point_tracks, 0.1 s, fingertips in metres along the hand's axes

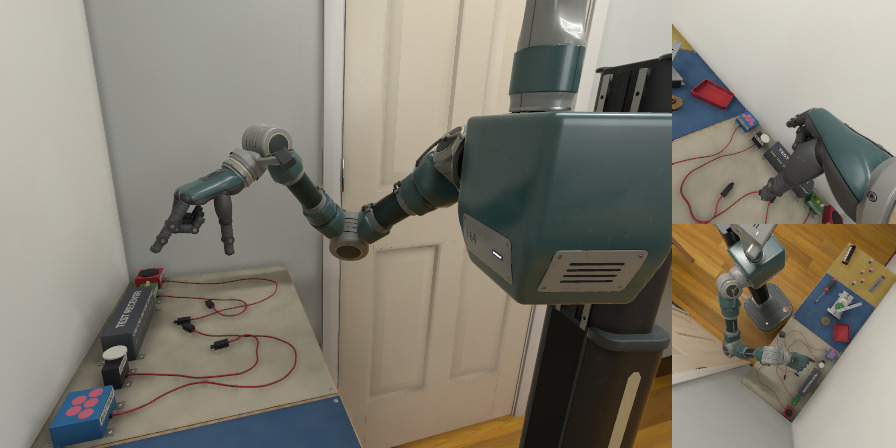R -230 38 562, -19 98 8, -73 -9 -68, 72, tips 15 -12 123, 16 105 124, 6 44 75, -10 40 67, -21 39 59. Base. Camera 383, 1 -96 -28
0: (206.3, 173.6, 0.553)
1: (221.1, 247.5, 0.594)
2: (164.1, 244.9, 0.531)
3 thumb: (0.015, -0.012, 0.123)
4 index: (0.016, 0.105, 0.124)
5 middle: (0.006, 0.044, 0.075)
6 ring: (-0.010, 0.040, 0.067)
7 little: (-0.021, 0.039, 0.059)
base: (0.000, 0.000, 0.000)

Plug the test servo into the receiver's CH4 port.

0: (210.5, 194.5, 0.553)
1: (223.2, 261.3, 0.612)
2: (175.1, 269.4, 0.535)
4 index: (0.016, 0.106, 0.124)
7 little: (-0.022, 0.038, 0.060)
